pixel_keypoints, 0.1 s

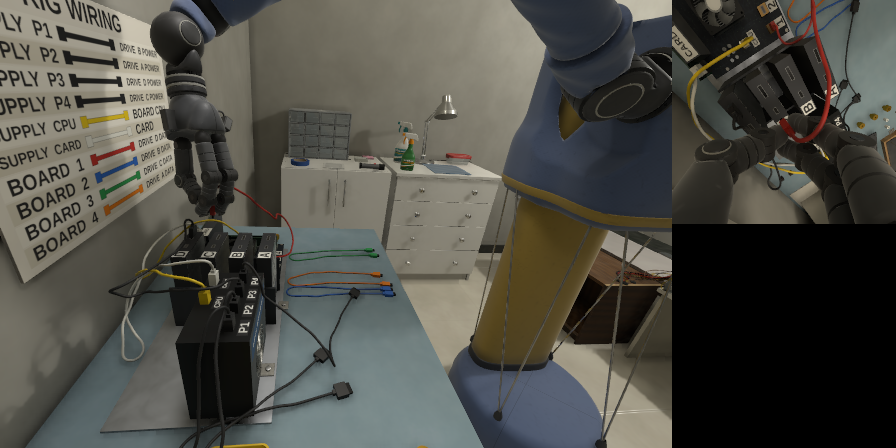R -227 -36 527, 10 98 18, 87 0 -49, 0, tips 0 -7 176, 15 13 180, -15 3 177. Base. Camera 1231, 7 -91 -41

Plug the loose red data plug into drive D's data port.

R356365498363471498373471493t500512494i500485494m500493497
